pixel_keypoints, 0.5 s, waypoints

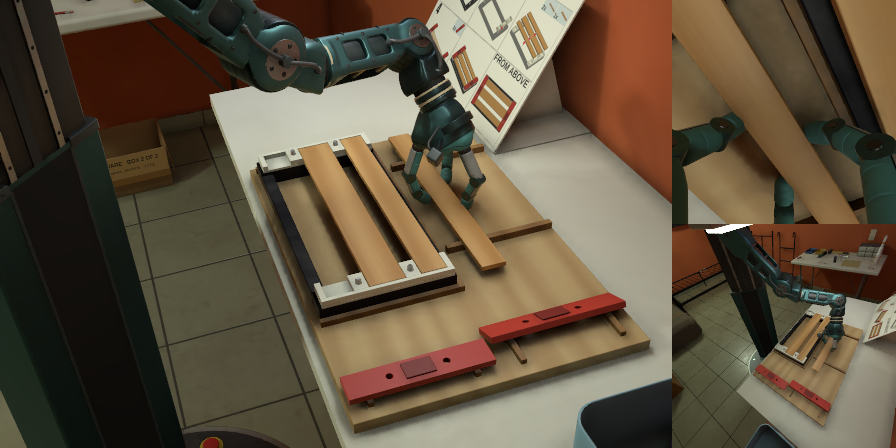R 170 -52 1311, 7 80 59, -73 -37 58, 61, tips 0 -44 153, 24 14 153, -38 22 153. Base. Camera 1590, -7 -80 -59

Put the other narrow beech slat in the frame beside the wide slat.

R605307476622420480588400474t500503500i488494495m501499499 B501500500
